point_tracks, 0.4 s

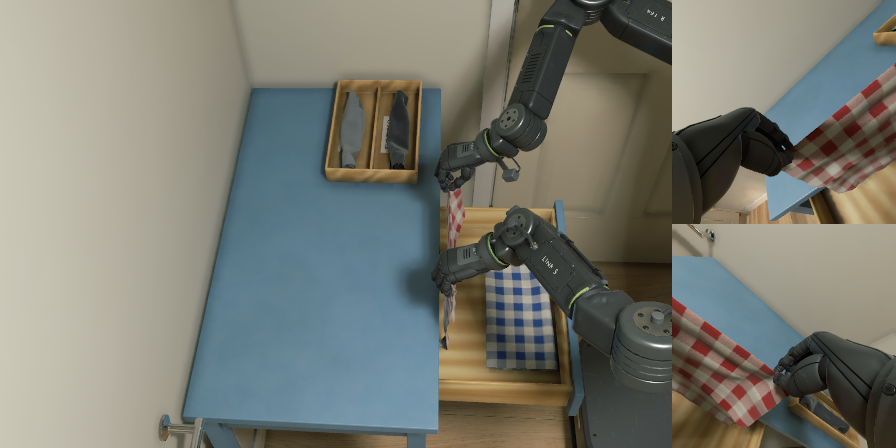R 228 -74 1538, -5 59 81, -99 -15 5, 0, tips 14 38 103, 18 48 106, 3 45 105, -11 41 102, -24 43 92. L 209 102 1407, -4 60 80, 100 9 -1, 0, tips 13 -37 102, 17 -48 105, 3 -47 104, -11 -44 102, -23 -45 92. Base. Camera 2154, -8 -60 -79
0: (461.0, 144.8, 1.441)
1: (455.1, 186.2, 1.538)
2: (445.0, 184.7, 1.539)
3: (0.014, 0.038, 0.103)
4: (0.018, 0.048, 0.106)
5: (0.003, 0.045, 0.105)
6: (-0.011, 0.041, 0.102)
7: (-0.024, 0.043, 0.092)
10: (462.0, 241.0, 1.311)
11: (455.8, 279.8, 1.407)
12: (444.8, 278.8, 1.407)
13: (0.013, -0.037, 0.102)
14: (0.017, -0.048, 0.105)
15: (0.003, -0.047, 0.104)
16: (-0.011, -0.044, 0.102)
17: (-0.023, -0.045, 0.092)
base: (0.000, 0.000, 0.000)

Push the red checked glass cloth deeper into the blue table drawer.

0: (461.1, 141.6, 1.435)
1: (455.8, 183.4, 1.531)
2: (445.7, 182.0, 1.532)
3: (0.015, 0.051, 0.097)
4: (0.017, 0.037, 0.101)
5: (0.004, 0.041, 0.103)
7: (-0.023, 0.043, 0.092)
10: (462.7, 237.8, 1.303)
11: (456.7, 277.1, 1.399)
12: (445.6, 276.1, 1.399)
13: (0.015, -0.047, 0.098)
14: (0.017, -0.039, 0.101)
15: (0.003, -0.045, 0.103)
